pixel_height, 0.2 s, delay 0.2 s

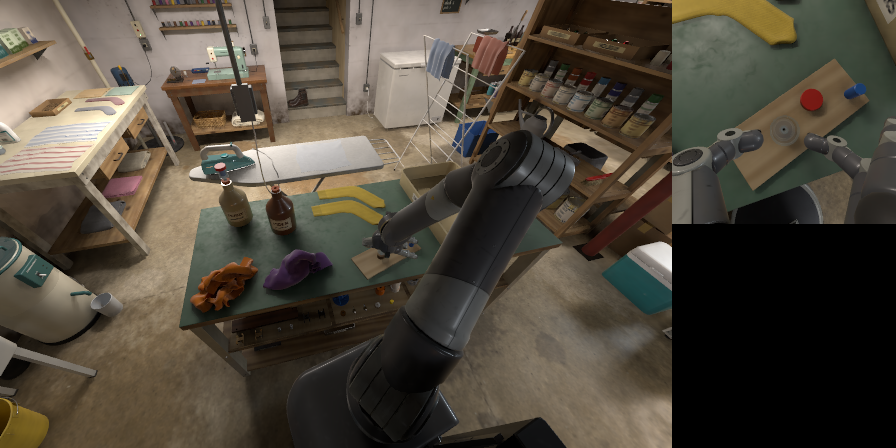R 192 807 632, 5 89 46, 99 0 -12, 50, tips 0 -38 160, 30 125 157, 0 35 162, -30 125 157. Camera 899, 0 73 68, 100 0 0

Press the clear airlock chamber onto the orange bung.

R381249051501500499501t500500501i500499500m500500500
